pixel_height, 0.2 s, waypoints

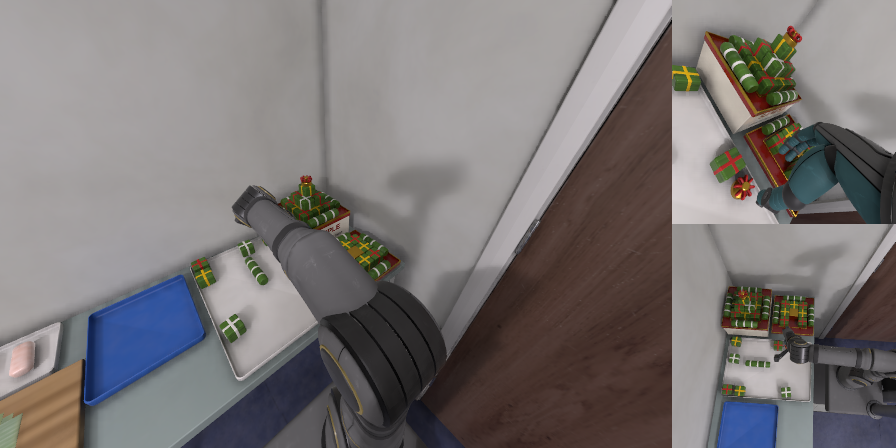R -100 409 440, -1 100 -2, 56 2 83, 50, tips 13 8 105, 18 70 105, 3 70 105. Base. Camera 560, 0 59 80, 100 0 0

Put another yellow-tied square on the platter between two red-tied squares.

R273257169501492499501t500500500i500500500m500500500 B500500500
